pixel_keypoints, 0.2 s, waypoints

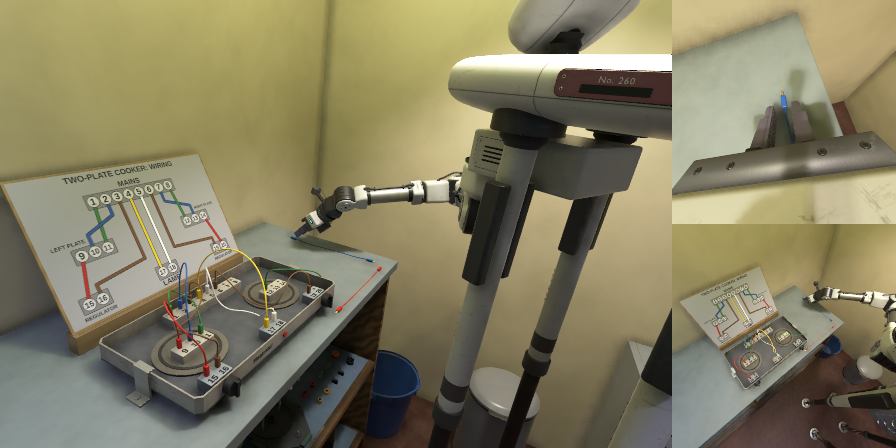R -121 27 1327, -66 47 58, 52 -26 81, 22. Base. Camera 539, 9 -93 -35

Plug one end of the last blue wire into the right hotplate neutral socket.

R484490508 B500500500
